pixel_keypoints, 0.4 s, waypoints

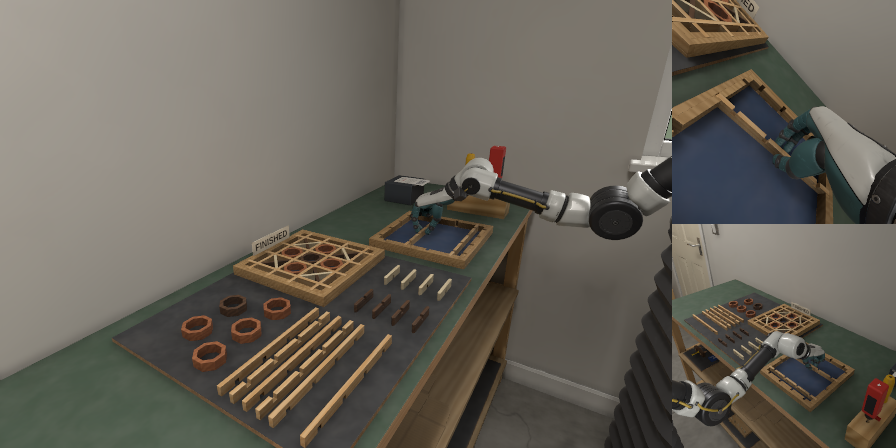R 257 14 1159, -7 87 49, -89 -28 36, 11, tips 15 35 125, 22 61 126, 4 60 126, -10 40 66, -21 39 60. Base. Camera 469, -2 -93 -36

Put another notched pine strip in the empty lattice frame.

R593439485589498487581495485t500500500i501498499m502499499r500499500l499500500 B500500500
